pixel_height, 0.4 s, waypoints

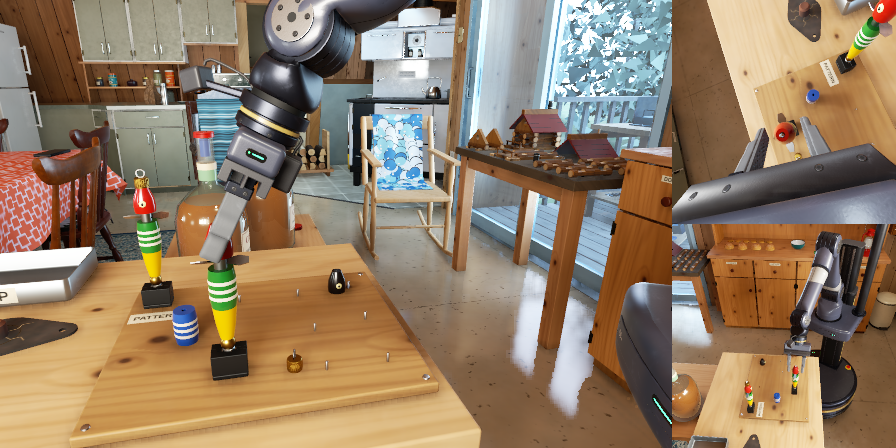R -124 155 423, -45 89 -5, -12 0 99, 48. Camera 320, 0 31 95, 100 0 0

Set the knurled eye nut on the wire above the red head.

R255240161500496501486
